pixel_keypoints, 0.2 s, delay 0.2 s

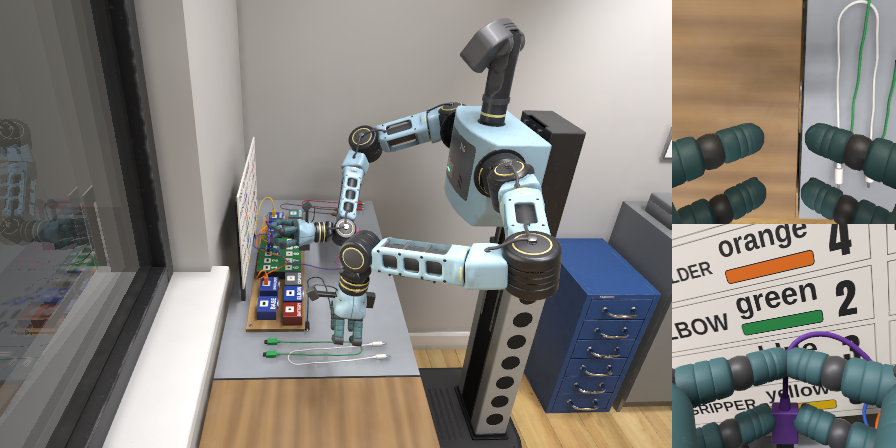R -195 25 1382, -98 0 -18, -17 -29 94, 0, tips 19 -3 109, 19 7 108, -19 13 107, -19 -12 108. L 13 245 1045, -16 87 47, -6 -48 88, 20, tips 19 18 109, 19 -18 109, -19 -18 109, -19 18 109. Base. Camera 854, 4 -88 -48

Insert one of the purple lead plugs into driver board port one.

R466538509425542520424537519t500513488i500482482m500483485r500517485 L515603500504659502506681497t500500500i500500500m500500500r500500500
